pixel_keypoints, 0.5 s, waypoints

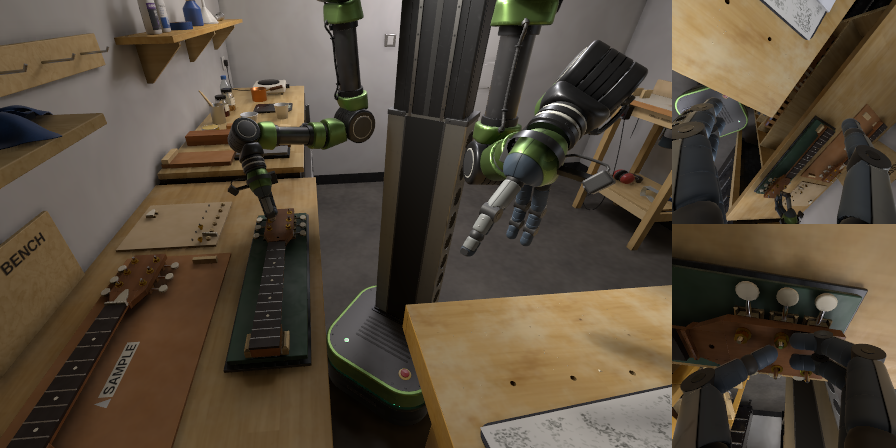R -179 -16 933, 19 81 55, -30 -48 82, 11, tips 0 -15 130, 12 14 131, -12 12 130. L 231 21 469, -22 89 40, -78 8 -62, 126, tips 0 75 145, 12 -74 147, -12 -74 147. Base. Camera 557, -2 -83 -56

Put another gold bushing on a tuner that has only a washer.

R421414482434479475432470483t500499500i500501499m500502500 L697398500632530502683512499 B500500500
